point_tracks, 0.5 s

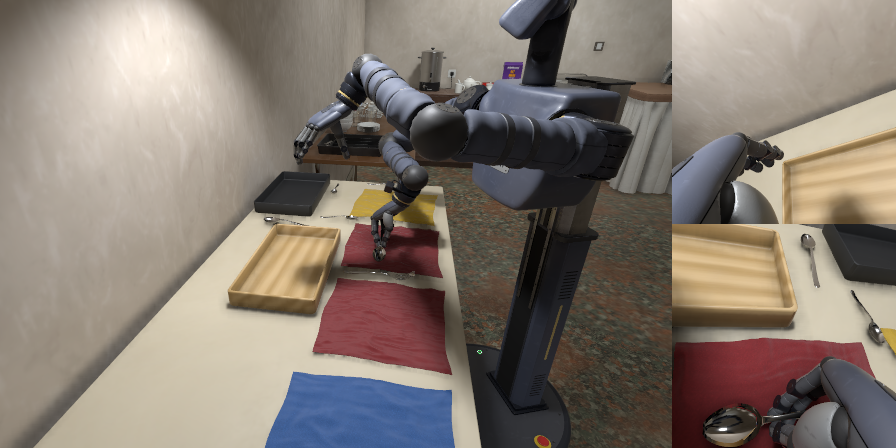R 142 59 1203, 1 100 8, -73 -5 69, 0, tips 16 43 124, 24 54 126, 6 52 125, -10 43 56, -22 41 51. L -32 -167 972, 1 90 44, 98 -8 16, 96, tips 15 12 123, 21 -106 124, 4 -106 125, -13 -107 122, -28 -104 102. Base. Camera 1409, -1 -90 -44
0: (381.7, 202.8, 1.194)
1: (384.4, 242.5, 1.196)
2: (379.1, 242.0, 1.210)
3: (0.016, 0.043, 0.124)
4: (0.024, 0.054, 0.126)
5: (0.006, 0.052, 0.125)
6: (-0.010, 0.043, 0.056)
7: (-0.022, 0.041, 0.051)
10: (320.9, 105.0, 0.920)
11: (345.1, 153.9, 0.982)
12: (298.5, 156.6, 0.963)
13: (0.015, 0.012, 0.123)
14: (0.021, -0.106, 0.124)
15: (0.004, -0.106, 0.125)
16: (-0.013, -0.107, 0.122)
17: (-0.028, -0.104, 0.102)
base: (0.000, 0.000, 0.000)

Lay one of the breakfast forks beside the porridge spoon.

0: (381.7, 202.8, 1.194)
1: (388.0, 242.8, 1.187)
2: (375.6, 241.6, 1.219)
3: (0.015, 0.026, 0.125)
4: (0.024, 0.069, 0.125)
5: (0.006, 0.068, 0.126)
6: (-0.010, 0.040, 0.062)
7: (-0.021, 0.039, 0.056)
10: (321.0, 105.0, 0.920)
11: (345.1, 153.8, 0.982)
12: (298.5, 156.5, 0.963)
